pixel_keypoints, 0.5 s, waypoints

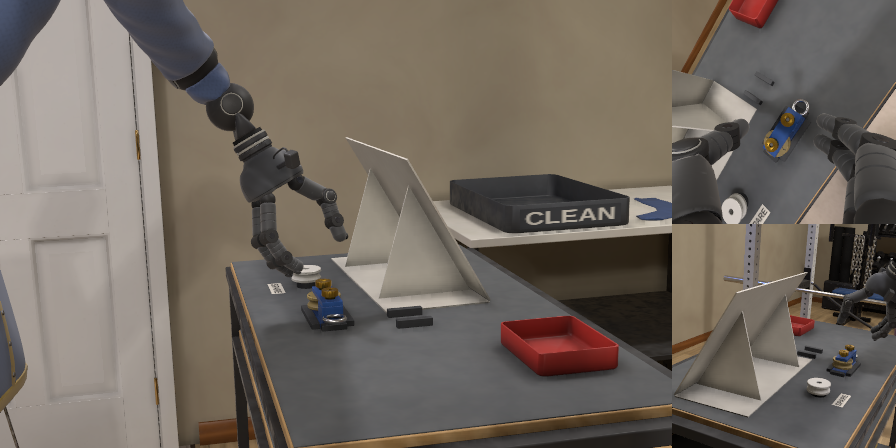R -38 38 1428, 50 86 9, -69 47 -55, 88, tips 0 -58 177, 15 53 178, -15 53 178. Camera 464, -3 -98 -20

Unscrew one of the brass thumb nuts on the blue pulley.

R465433491509529480451550513t500506499i500498499m500498499
